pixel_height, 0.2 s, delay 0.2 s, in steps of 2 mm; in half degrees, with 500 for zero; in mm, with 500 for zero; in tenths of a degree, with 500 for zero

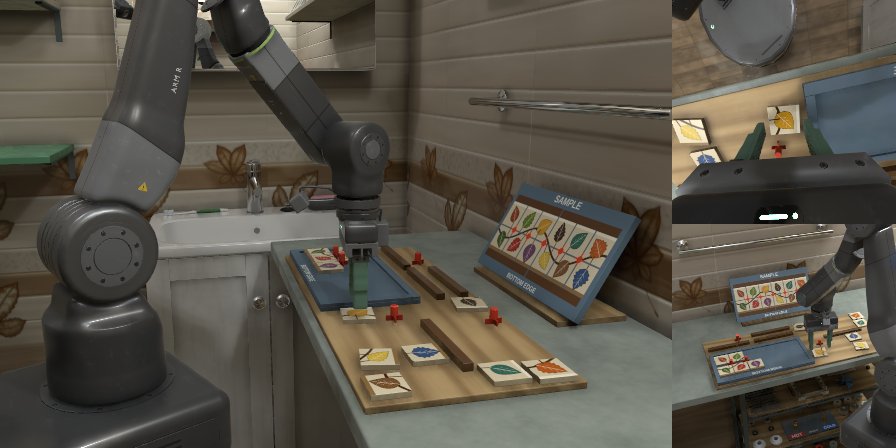R 31 316 922, 0 100 0, -8 0 100, 54. Base. Camera 1215, 0 22 98, 100 1 0

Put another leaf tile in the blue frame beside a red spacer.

R356303441 B500500500
